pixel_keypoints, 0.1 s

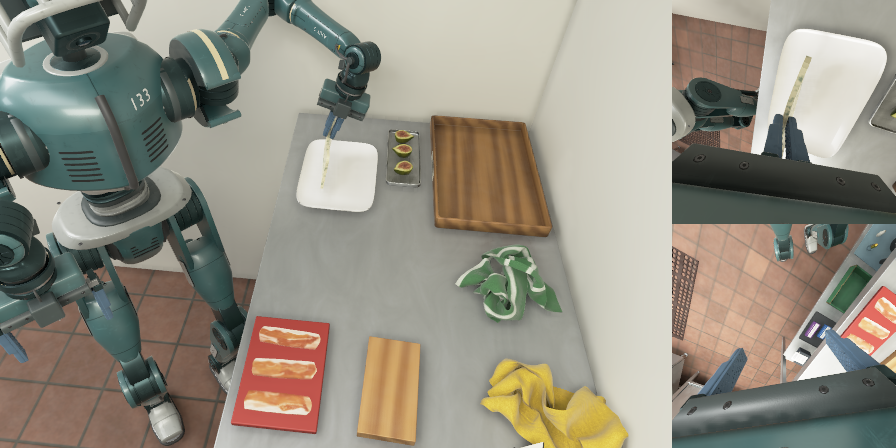R -391 154 747, -3 69 73, 80 -42 42, 110. L -14 -222 1244, -34 62 70, 93 31 18, 6. Base. Camera 902, 3 -69 -73

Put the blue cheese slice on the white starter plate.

R197582500 L515316520501377519489368517 B500500500
